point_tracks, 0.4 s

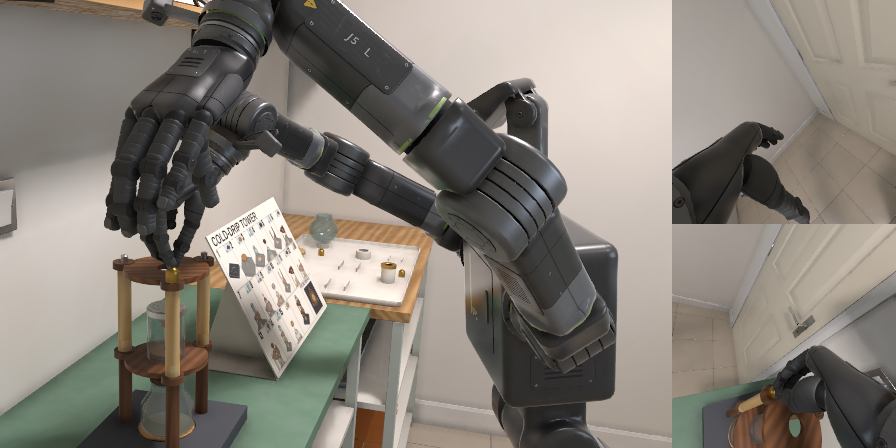R -223 45 950, -10 97 21, -80 5 -60, 0, tips 15 44 124, 24 53 125, 6 51 125, -10 41 61, -22 41 55. L -143 -16 595, -6 97 23, 44 -18 88, 96, tips 15 12 123, 21 -106 124, 4 -106 125, -13 -107 122, -28 -104 102. Base. Camera 597, 6 -97 -23
0: (176.7, 169.2, 0.925)
1: (178.9, 255.3, 0.956)
2: (165.2, 256.4, 0.944)
3: (0.015, 0.044, 0.124)
4: (0.024, 0.053, 0.125)
5: (0.006, 0.051, 0.125)
6: (-0.010, 0.041, 0.061)
7: (-0.022, 0.041, 0.055)
10: (169.1, 60.7, 0.568)
11: (208.2, 194.4, 0.646)
12: (119.8, 215.5, 0.544)
13: (0.015, 0.012, 0.123)
14: (0.021, -0.106, 0.124)
15: (0.004, -0.106, 0.125)
16: (-0.013, -0.107, 0.122)
17: (-0.028, -0.104, 0.102)
base: (0.000, 0.000, 0.000)

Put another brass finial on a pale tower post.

0: (176.8, 162.8, 0.923)
1: (179.1, 249.3, 0.954)
2: (165.2, 250.4, 0.942)
3: (0.016, 0.055, 0.120)
4: (0.023, 0.048, 0.123)
5: (0.006, 0.045, 0.122)
6: (-0.010, 0.042, 0.059)
7: (-0.021, 0.041, 0.055)
10: (169.0, 61.0, 0.567)
11: (208.2, 194.7, 0.646)
12: (119.7, 215.9, 0.544)
